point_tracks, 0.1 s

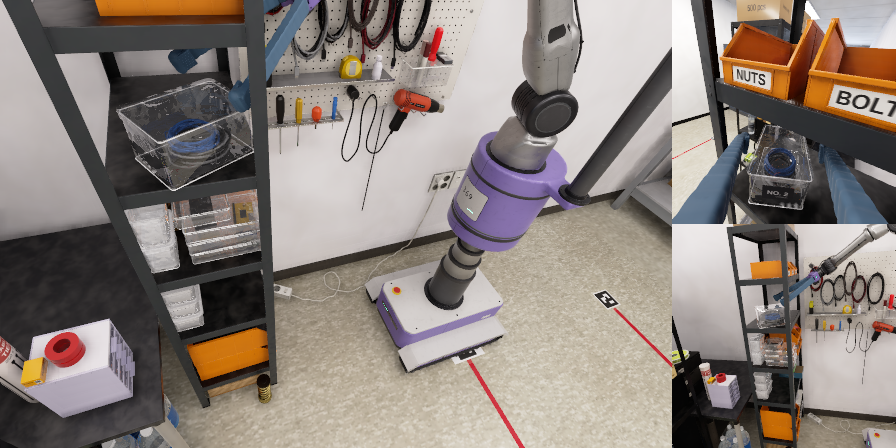R -260 -290 737, -64 75 -17, -74 -54 40, 176. Camera 1119, 10 -69 -72
0: (246.6, 39.9, 0.757)
1: (236.7, 99.2, 0.698)
2: (178.6, 61.7, 0.776)

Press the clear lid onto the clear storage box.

0: (265.8, 30.3, 0.781)
1: (257.6, 87.2, 0.723)
2: (200.0, 52.2, 0.803)
